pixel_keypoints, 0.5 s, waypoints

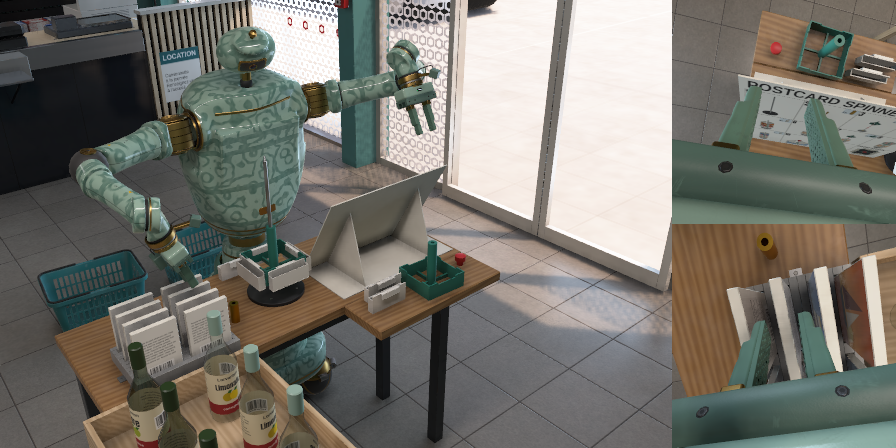R -347 130 1594, 32 72 62, 61 35 -71, 27. L 251 -267 1885, 31 95 7, -80 30 -52, 40. Base. Camera 1772, -3 -89 -46

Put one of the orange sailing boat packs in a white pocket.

R333556516352600515361612515 L575295500 B500500500
